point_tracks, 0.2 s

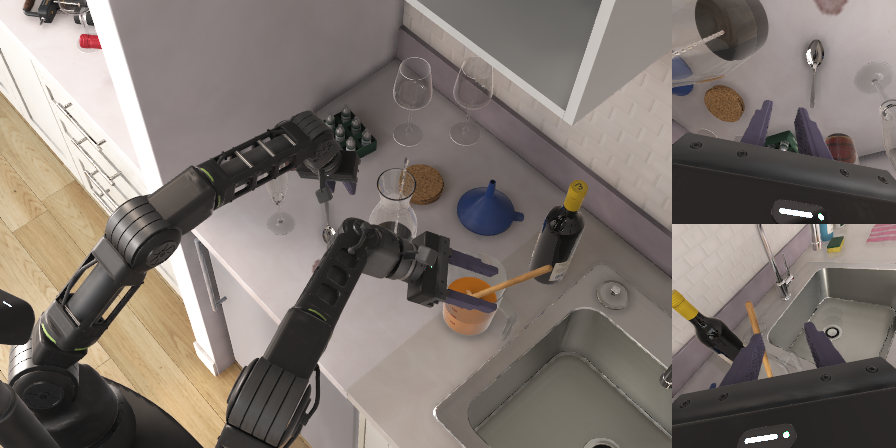R 257 110 1456, 88 30 37, -12 89 -44, 55. L 11 -75 1723, 22 30 93, -96 -10 25, 32. Camera 1527, -1 -55 -84
0: (427.3, 268.1, 1.412)
1: (487.9, 267.6, 1.472)
2: (486.0, 308.5, 1.440)
10: (327.1, 163.8, 1.612)
11: (328.1, 184.3, 1.730)
12: (353.1, 186.5, 1.717)

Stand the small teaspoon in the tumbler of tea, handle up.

0: (427.3, 268.0, 1.412)
1: (488.0, 267.6, 1.472)
2: (486.0, 308.5, 1.440)
10: (328.9, 164.8, 1.650)
11: (323.4, 186.8, 1.766)
12: (348.5, 186.9, 1.760)
